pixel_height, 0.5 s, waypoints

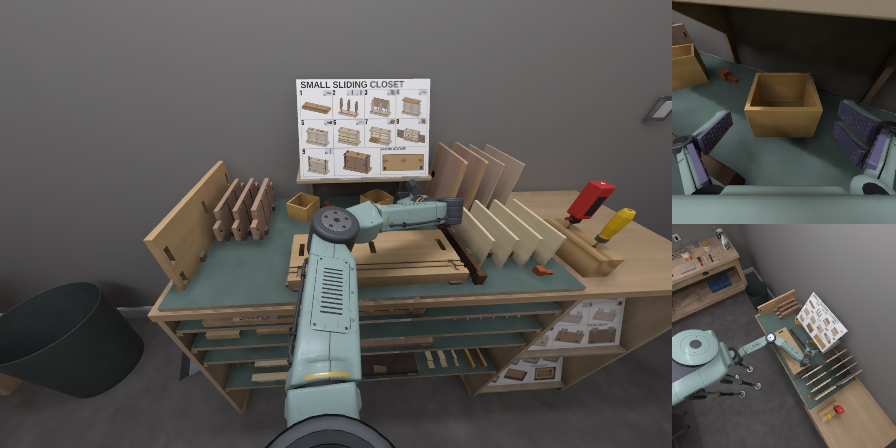R 184 434 700, -51 38 77, 83 0 55, 120. Base. Camera 507, 0 60 80, 100 0 0

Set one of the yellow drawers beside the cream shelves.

R380201062501500499500 B500500500
